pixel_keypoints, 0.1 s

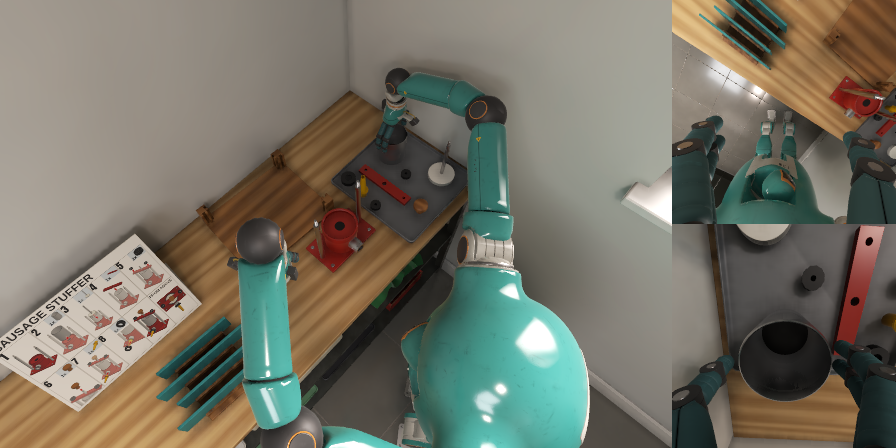R 185 -290 1461, 5 45 89, -61 72 -33, 110, tips 0 -64 145, 12 62 147, -12 62 147. L -103 134 897, 6 46 88, 23 -87 44, 126, tips 0 75 145, 12 -74 147, -12 -74 147. Base. Camera 2076, -6 -46 -88

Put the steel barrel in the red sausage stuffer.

R558333510567349510543391508t500500500i500500500m500500500 L437565500 B500500500
